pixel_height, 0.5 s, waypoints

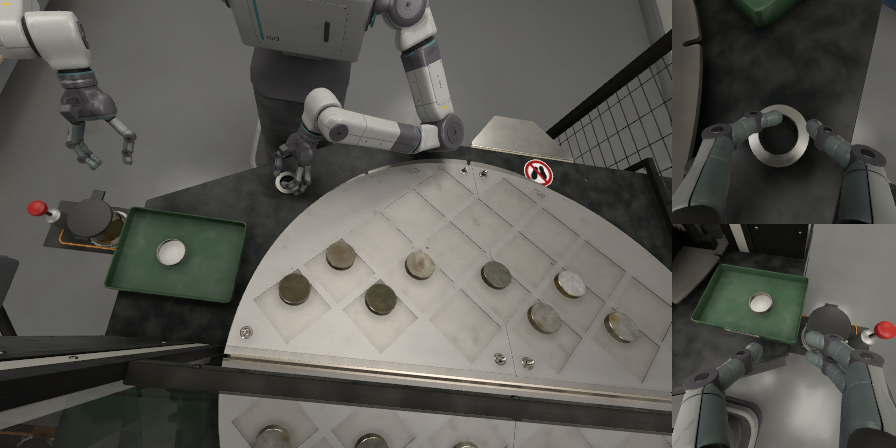R -421 696 362, 10 77 -63, -99 0 -16, 47, tips 0 -33 145, 12 32 146, -12 32 146. L -53 860 408, -40 79 -45, -64 11 76, 43, tips 0 33 145, 12 -10 141, -12 -44 147. Camera 880, 10 94 31, 99 -11 0

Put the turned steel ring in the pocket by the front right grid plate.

R108158183500500500501m500500500 L284180017500500500485t500474492i500500500m500538492
